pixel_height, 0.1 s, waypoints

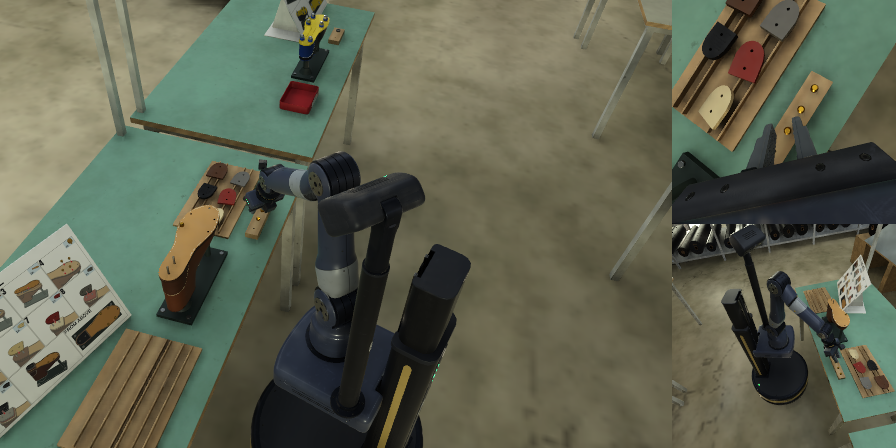R -134 1249 1257, -25 89 38, 83 -1 56, 25. Base. Camera 1318, 6 72 69, 100 -8 0

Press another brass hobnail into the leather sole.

R257209061500500500500 B500500500
